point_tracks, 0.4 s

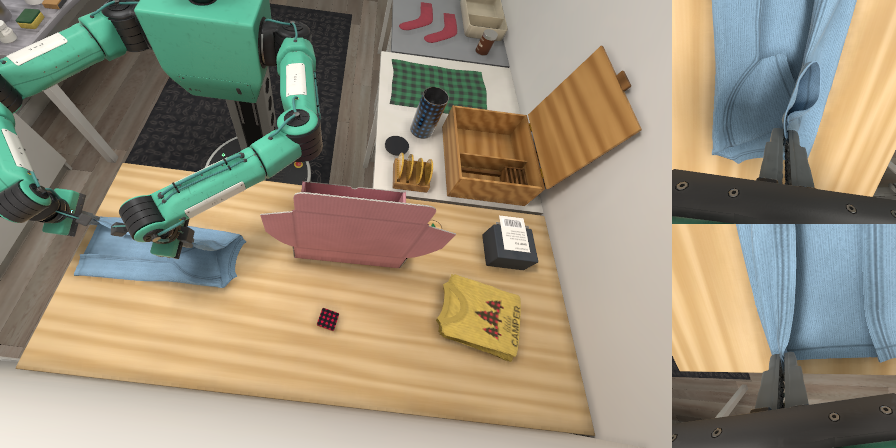R -684 -11 885, -3 18 98, -12 98 -18, 3. L -385 47 819, -5 27 96, 12 -95 28, 4. Base. Camera 888, 7 -46 -89
0: (55.7, 209.7, 0.766)
1: (92.8, 215.0, 0.887)
2: (90.7, 222.9, 0.883)
10: (165.4, 229.3, 0.704)
11: (188.2, 236.7, 0.823)
12: (185.9, 245.6, 0.816)
base: (0.000, 0.000, 0.000)

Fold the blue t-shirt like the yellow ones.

0: (56.1, 218.7, 0.770)
1: (93.2, 219.9, 0.891)
2: (91.3, 228.7, 0.888)
10: (165.7, 247.3, 0.716)
11: (188.6, 250.5, 0.835)
12: (186.3, 260.0, 0.829)
